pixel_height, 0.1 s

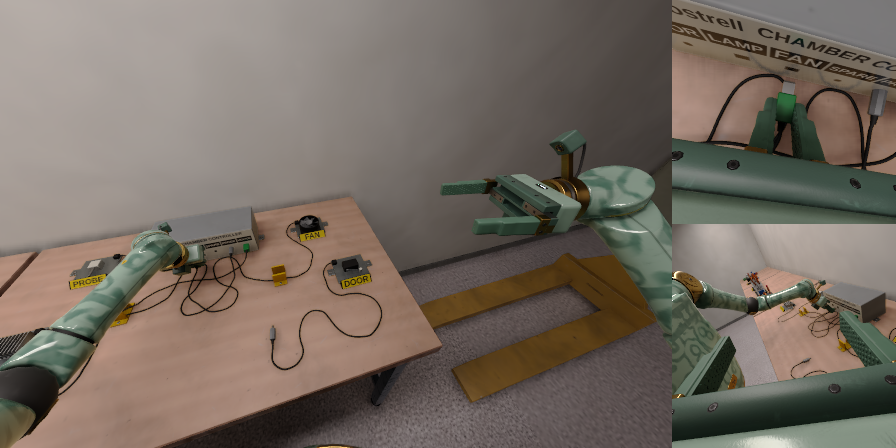R 200 211 281, -100 8 1, 2 15 99, 110. L -443 567 448, -14 86 49, 96 -1 29, 17. Base. Camera 615, 0 67 75, 100 0 0

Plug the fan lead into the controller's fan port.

R462204404 L196261048499501501483 B500500500
